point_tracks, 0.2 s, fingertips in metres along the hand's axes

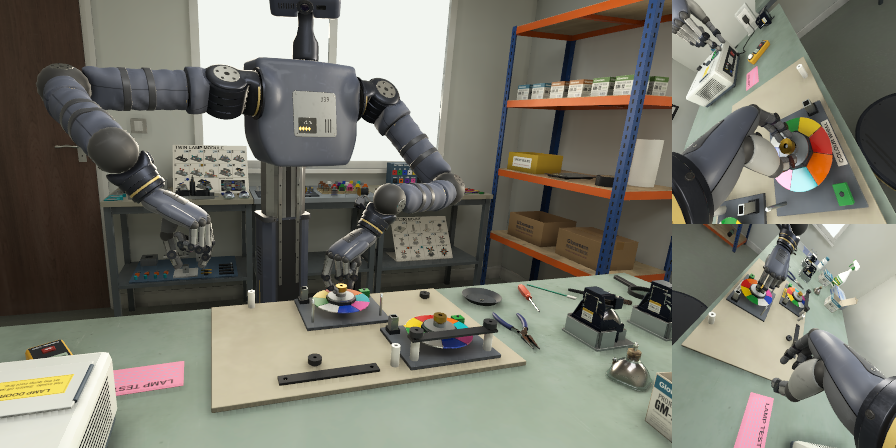R -261 67 750, -3 97 24, 99 -1 15, 14, tips 15 27 124, 15 68 125, 6 44 74, -10 40 66, -21 39 60. L 14 139 959, -3 97 25, 90 -8 44, 27, tips 15 -26 125, 24 -67 125, 6 -68 126, -10 -40 65, -21 -39 58. Base. Camera 444, 3 -97 -24
0: (185.1, 194.0, 0.721)
1: (178.9, 260.4, 0.748)
2: (198.8, 260.0, 0.753)
3 thumb: (0.015, 0.027, 0.124)
4 index: (0.015, 0.068, 0.125)
5 middle: (0.006, 0.044, 0.074)
6 ring: (-0.010, 0.040, 0.066)
7 little: (-0.021, 0.039, 0.060)
10: (342.8, 233.4, 0.928)
11: (349.9, 282.3, 0.969)
12: (331.8, 285.3, 0.948)
13 thumb: (0.015, -0.026, 0.125)
14 index: (0.024, -0.067, 0.125)
15 middle: (0.006, -0.068, 0.126)
16 ring: (-0.010, -0.040, 0.065)
17 little: (-0.021, -0.039, 0.058)
base: (0.000, 0.000, 0.000)

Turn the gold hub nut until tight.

0: (185.4, 193.9, 0.721)
1: (179.2, 260.2, 0.748)
2: (198.8, 259.9, 0.753)
3 thumb: (0.015, 0.027, 0.125)
5 middle: (0.006, 0.043, 0.074)
10: (342.5, 233.2, 0.929)
11: (346.0, 280.9, 0.977)
12: (334.4, 286.8, 0.940)
13 thumb: (0.015, -0.027, 0.124)
14 index: (0.024, -0.066, 0.125)
15 middle: (0.007, -0.066, 0.126)
17 little: (-0.021, -0.039, 0.059)
